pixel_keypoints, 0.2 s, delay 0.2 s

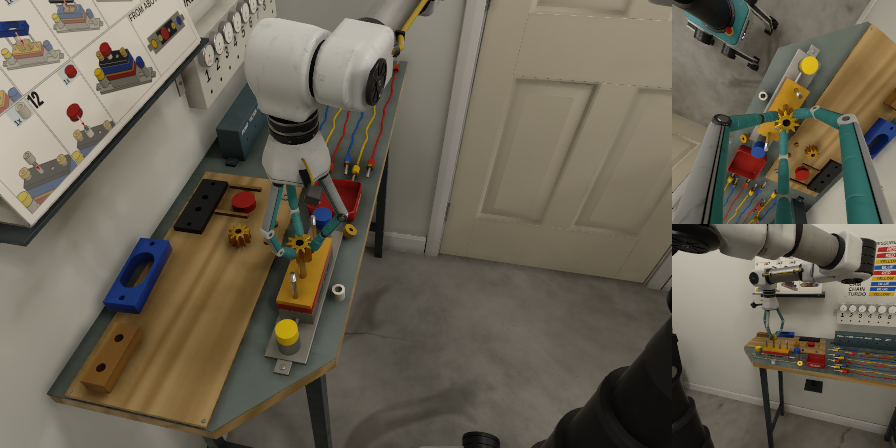R -50 29 710, 0 69 72, -98 -16 15, 26, tips 0 -15 199, 18 11 199, -19 10 199. Base. Camera 663, -3 -69 -72

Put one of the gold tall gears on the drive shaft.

R464475550478558546458553542t500513496i482490493m519489493 B500500500
